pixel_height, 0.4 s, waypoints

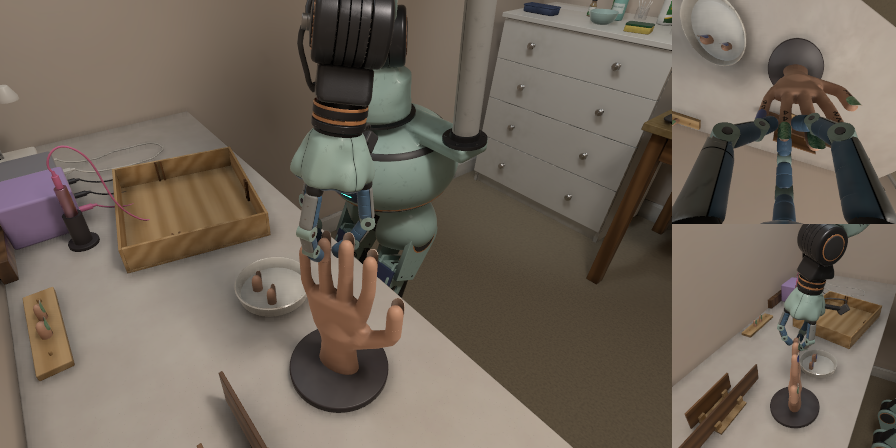R -18 344 422, -13 98 -14, 52 -5 -85, 17, tips 0 -16 146, 16 9 146, -13 8 146. Base. Camera 579, 0 59 81, 100 1 0

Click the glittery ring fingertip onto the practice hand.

R322228261508500493501t500500500i500500500m499501500 B500500500
